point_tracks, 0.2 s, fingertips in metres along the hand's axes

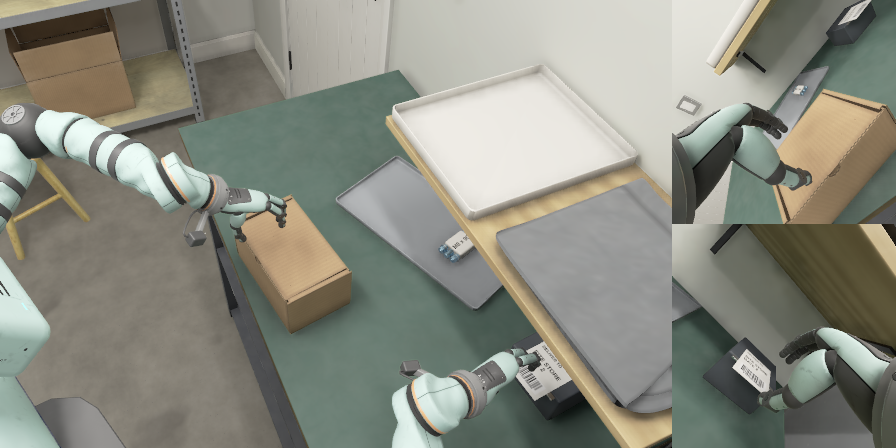R 267 233 959, 47 34 81, 75 -65 -16, 53, tips 13 7 104, 18 72 105, 4 72 106. L -130 9 1088, 14 56 82, -92 39 -11, 58, tips 13 -4 105, 17 -75 105, 3 -75 105. Base. Camera 1856, 1 -64 -77
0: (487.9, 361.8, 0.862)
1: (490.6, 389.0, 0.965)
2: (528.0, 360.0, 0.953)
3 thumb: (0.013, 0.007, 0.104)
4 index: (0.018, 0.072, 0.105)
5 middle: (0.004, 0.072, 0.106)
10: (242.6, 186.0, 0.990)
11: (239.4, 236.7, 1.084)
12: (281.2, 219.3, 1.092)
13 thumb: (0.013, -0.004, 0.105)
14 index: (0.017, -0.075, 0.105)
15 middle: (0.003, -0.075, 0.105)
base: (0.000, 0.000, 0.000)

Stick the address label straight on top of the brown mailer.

0: (483.5, 368.5, 0.871)
1: (497.1, 386.3, 0.973)
2: (522.4, 366.1, 0.962)
3 thumb: (0.013, 0.019, 0.104)
4 index: (0.018, 0.061, 0.105)
5 middle: (0.004, 0.060, 0.106)
10: (242.8, 186.1, 0.990)
11: (239.4, 236.8, 1.084)
12: (281.3, 219.3, 1.093)
14 index: (0.018, -0.075, 0.105)
